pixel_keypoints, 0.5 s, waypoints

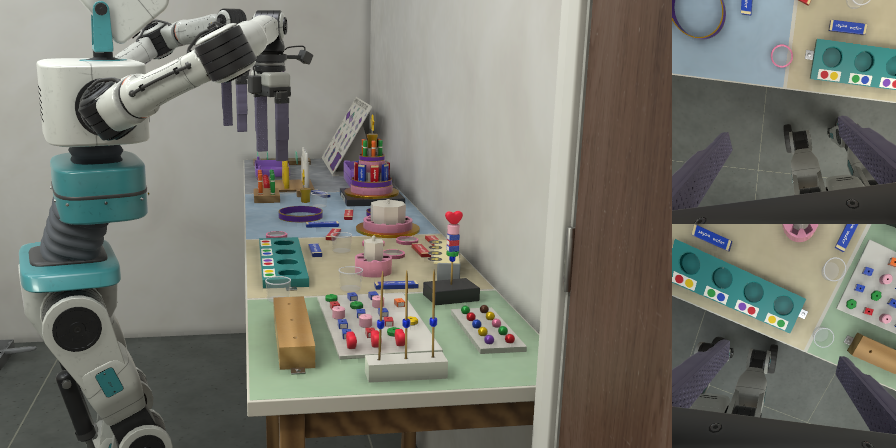R -137 -157 1681, 0 97 24, 38 23 -90, 128. L -262 -259 2040, 0 97 24, 38 22 -90, 128. Base. Camera 556, 0 -97 -24

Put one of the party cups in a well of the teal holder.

R434305500 L397280500 B505500526
